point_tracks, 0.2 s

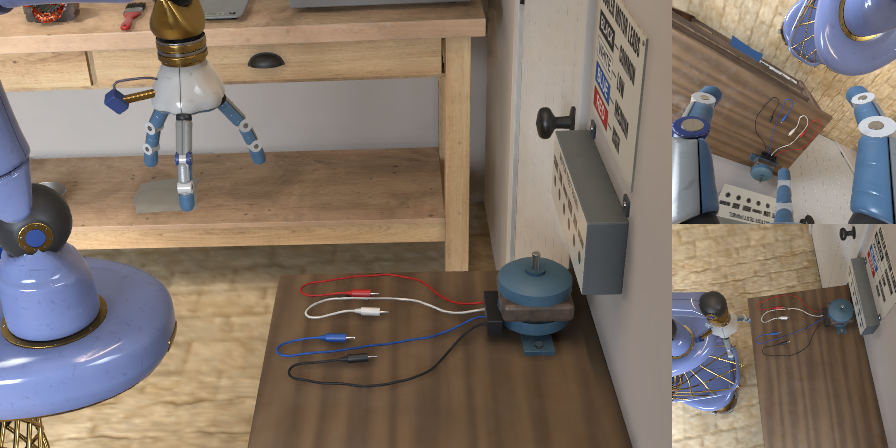R -175 -69 1263, 5 87 49, 6 -49 87, 142, tips 0 -82 147, 71 41 147, -71 41 147. Base. Camera 885, -6 -87 -49
0: (185.6, 80.5, 1.204)
1: (185.8, 198.8, 1.193)
2: (208.3, 142.1, 1.333)
3: (0.000, -0.082, 0.147)
4: (0.071, 0.041, 0.147)
5: (-0.071, 0.041, 0.147)
base: (0.000, 0.000, 0.000)

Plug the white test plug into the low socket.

0: (197.4, 89.1, 1.218)
1: (187.3, 204.3, 1.214)
2: (224.6, 149.5, 1.343)
3: (0.000, -0.072, 0.147)
4: (0.063, 0.036, 0.147)
5: (-0.063, 0.036, 0.147)
